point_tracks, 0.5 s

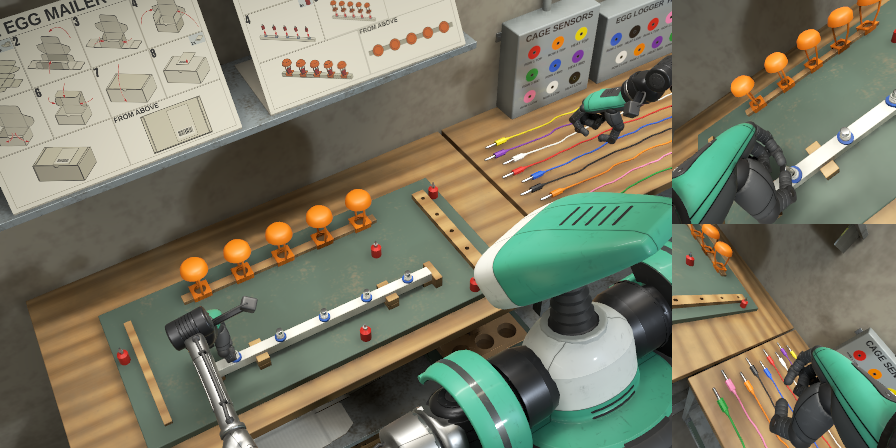R 542 -179 1688, 7 70 71, -80 -39 46, 10, tips 17 30 106, 18 65 108, 6 44 74, -10 40 66, -21 39 60. L -200 240 1520, 30 70 65, 31 57 -76, 1, tips 18 -34 106, 19 -57 108, 6 -45 63, -10 -42 56, -22 -42 51. Base. Camera 1306, -9 -70 -71
0: (601.8, 91.6, 1.602)
1: (599.0, 140.3, 1.681)
2: (585.8, 135.6, 1.695)
3: (0.017, 0.030, 0.106)
4: (0.018, 0.065, 0.108)
5: (0.006, 0.044, 0.074)
6: (-0.010, 0.040, 0.066)
7: (-0.021, 0.039, 0.060)
10: (203.9, 310.2, 1.441)
11: (230.9, 353.7, 1.512)
12: (228.5, 345.9, 1.528)
13: (0.018, -0.034, 0.106)
14: (0.019, -0.057, 0.108)
15: (0.006, -0.045, 0.063)
16: (-0.010, -0.042, 0.056)
17: (-0.022, -0.042, 0.051)
base: (0.000, 0.000, 0.000)

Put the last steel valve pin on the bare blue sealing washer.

0: (601.8, 91.7, 1.603)
1: (599.0, 140.4, 1.682)
2: (585.7, 135.6, 1.695)
4: (0.018, 0.064, 0.108)
6: (-0.010, 0.040, 0.065)
10: (220.2, 317.6, 1.435)
11: (232.8, 357.4, 1.519)
12: (230.3, 349.0, 1.531)
13: (0.019, -0.041, 0.104)
14: (0.019, -0.051, 0.105)
16: (-0.011, -0.042, 0.056)
